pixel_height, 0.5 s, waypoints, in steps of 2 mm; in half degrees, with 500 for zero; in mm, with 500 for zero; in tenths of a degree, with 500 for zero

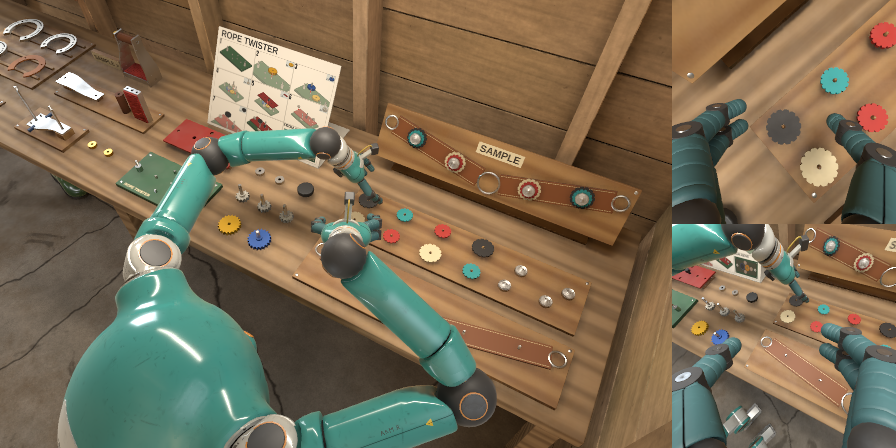R -1 816 624, 3 64 77, 100 2 -6, 83, tips 0 -54 146, 12 46 147, -12 46 147. L 64 1005 897, 48 85 22, 26 10 -96, 83, tips 0 54 146, 12 -46 147, -12 -46 147. Base. Camera 1949, -2 80 61, 100 3 0

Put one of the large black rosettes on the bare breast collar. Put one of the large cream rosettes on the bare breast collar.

R385228526486509496487t500509500i500492500m500492500 L370188461500501500488t500492500i500508500m500508500 B500500500
